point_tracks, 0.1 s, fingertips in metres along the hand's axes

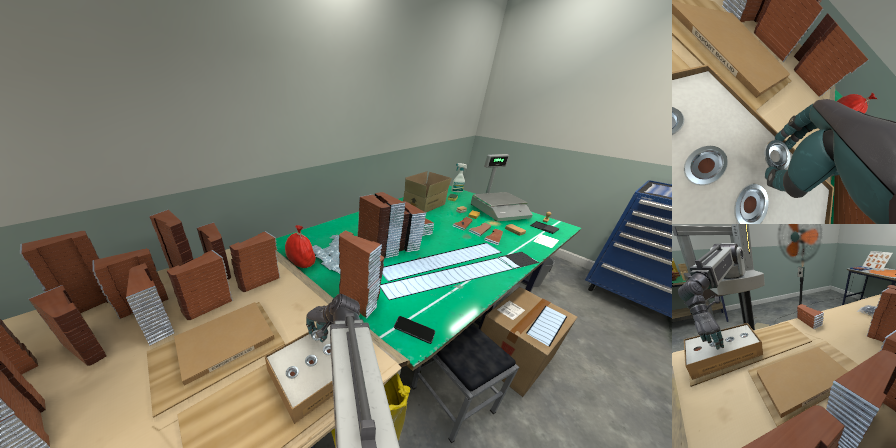R -68 388 942, -3 87 49, -70 -36 61, 35, tips 16 20 122, 24 70 123, 6 69 123, -8 28 65, -17 31 57. Base. Camera 904, 0 -88 -48
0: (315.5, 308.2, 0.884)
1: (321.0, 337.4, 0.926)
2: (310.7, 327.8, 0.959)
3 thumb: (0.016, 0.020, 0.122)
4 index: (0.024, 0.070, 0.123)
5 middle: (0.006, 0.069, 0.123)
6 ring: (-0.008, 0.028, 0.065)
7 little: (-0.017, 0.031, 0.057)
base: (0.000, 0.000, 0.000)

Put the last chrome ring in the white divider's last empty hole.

0: (332.2, 308.6, 0.885)
1: (335.9, 336.3, 0.931)
2: (327.9, 329.4, 0.956)
3 thumb: (0.016, 0.033, 0.119)
4 index: (0.023, 0.063, 0.122)
5 middle: (0.006, 0.063, 0.121)
6 ring: (-0.008, 0.028, 0.064)
7 little: (-0.016, 0.031, 0.058)
